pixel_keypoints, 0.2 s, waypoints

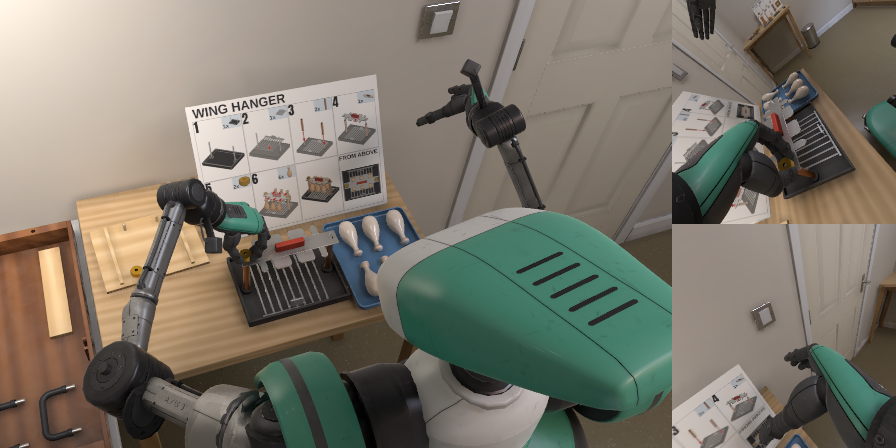R 199 -226 1305, -65 3 76, 61 -57 55, 96, tips 15 -12 123, 21 106 124, 4 106 125, -13 107 122, -28 104 102. L -172 58 1299, -8 64 76, -90 29 -34, 12, tips 19 -32 124, 24 -57 124, 6 -62 125, -10 -43 56, -22 -41 51. Base. Camera 1166, 8 -65 -76

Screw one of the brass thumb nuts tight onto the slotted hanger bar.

R652308500i500500500r500500500 L409482500405546501415541498t488475489i498508497m500514494r500500500l501500500 B500500500
